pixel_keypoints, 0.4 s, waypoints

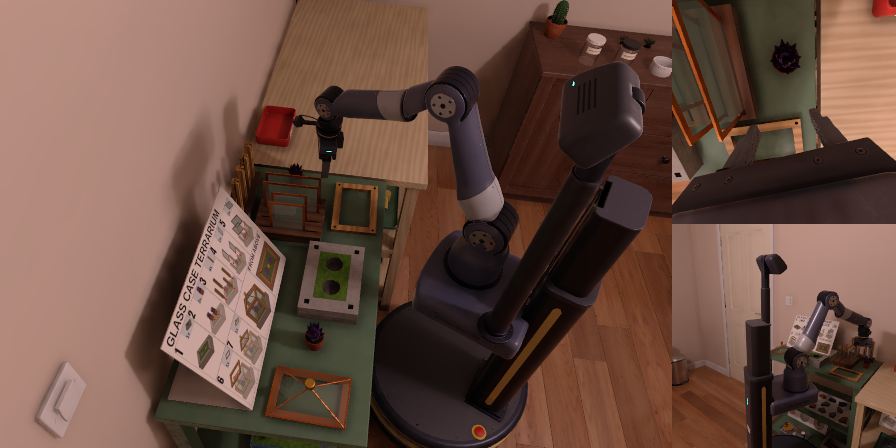R -35 -175 1479, -10 60 79, -7 -80 60, 72. Base. Camera 1143, 5 -64 -77

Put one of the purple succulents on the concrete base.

R480373528458424524468394524 B500500500
